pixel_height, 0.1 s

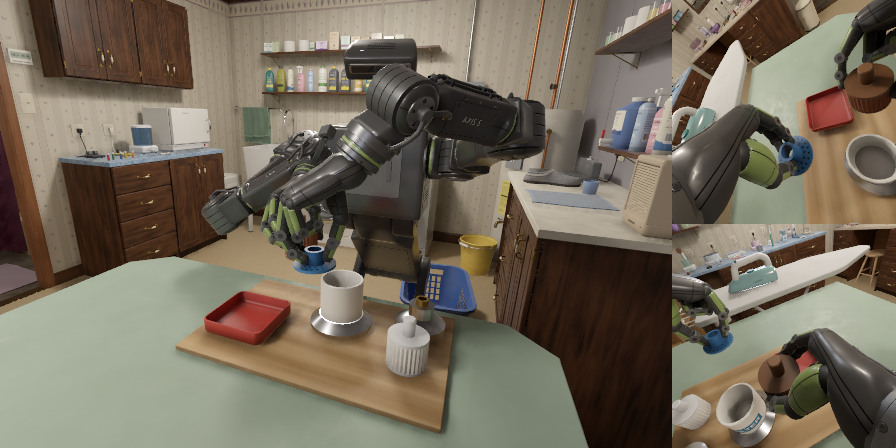R -59 208 599, 35 67 -65, -88 0 -47, 52, tips 15 13 125, 24 80 125, 7 80 125, -10 43 56, -22 42 51. L -26 178 447, 1 100 0, 100 -1 -3, 17, tips 14 -28 124, 25 -62 126, 6 -59 125, -10 -43 56, -22 -42 51. Base. Camera 355, 1 29 96, 100 -2 0

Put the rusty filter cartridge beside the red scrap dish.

R279233140501510501485t502530494i498485498m500484496r500500500l500500500 L312285129499500501485t504473490i497517493m499511495r500500500l501501501 B500500500
